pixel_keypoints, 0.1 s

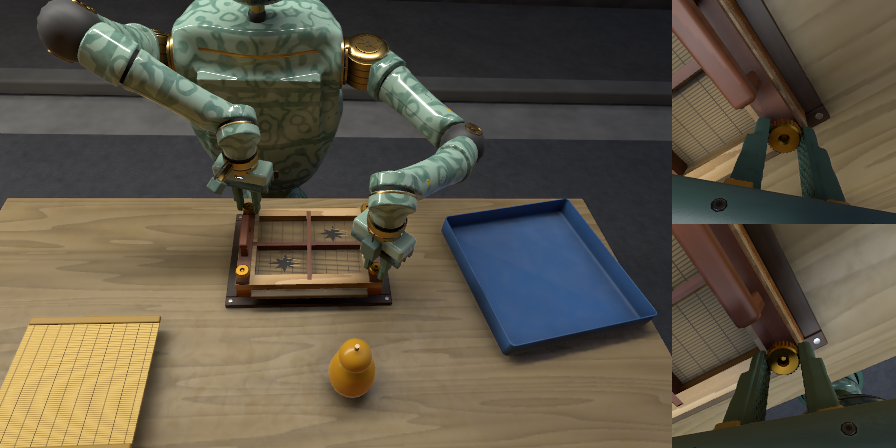R -191 -40 966, -4 65 76, -98 -19 11, 26. L 79 87 878, -7 65 76, 74 54 -40, 25. Base. Camera 800, 5 -65 -76

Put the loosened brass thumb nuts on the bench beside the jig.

R406410500419470506405473494 L547506499545567508530561491 B500500500
